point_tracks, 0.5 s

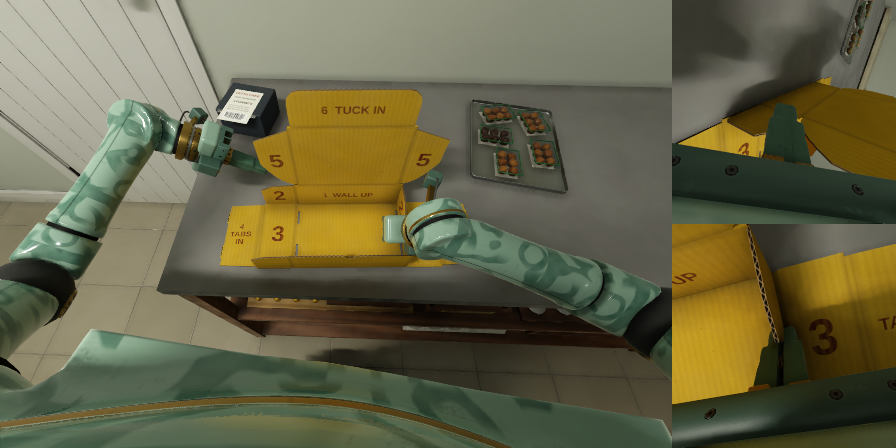R 140 9 586, 0 0 100, 100 0 0, 2. L -156 -118 577, 83 23 51, 56 -31 -77, 0. Base. Head 8 61. Camera 534, 0 -49 -87
0: (418.4, 228.2, 0.466)
1: (396.0, 227.2, 0.586)
2: (406.6, 227.1, 0.586)
10: (197.2, 144.9, 0.516)
11: (261.4, 164.0, 0.569)
12: (258.1, 168.5, 0.585)
base: (0.000, 0.000, 0.000)
head: (0.141, 1.061)

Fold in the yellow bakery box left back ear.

0: (417.3, 229.3, 0.473)
1: (396.3, 227.7, 0.593)
2: (405.7, 227.7, 0.593)
10: (212.0, 179.6, 0.517)
11: (272.5, 194.6, 0.585)
12: (268.0, 197.5, 0.599)
